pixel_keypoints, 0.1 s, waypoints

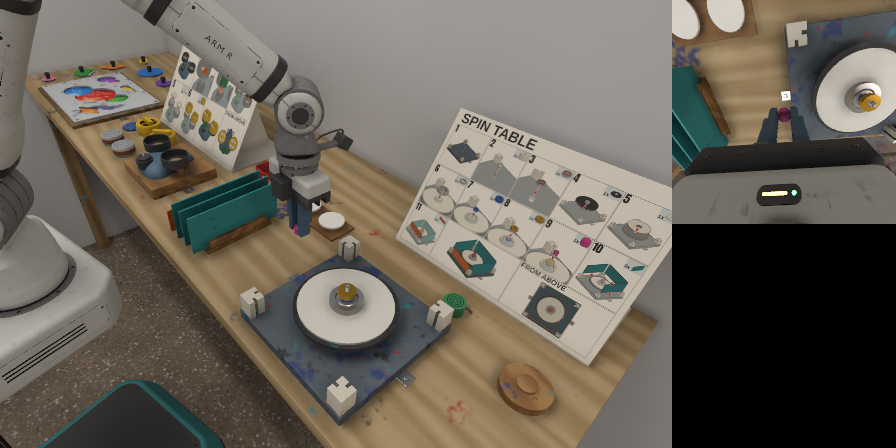R -65 3 760, -4 79 61, 64 49 -59, 17. Base. Camera 1443, 4 -79 -61

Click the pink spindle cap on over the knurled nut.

R492449427486533428493542440 B499500500
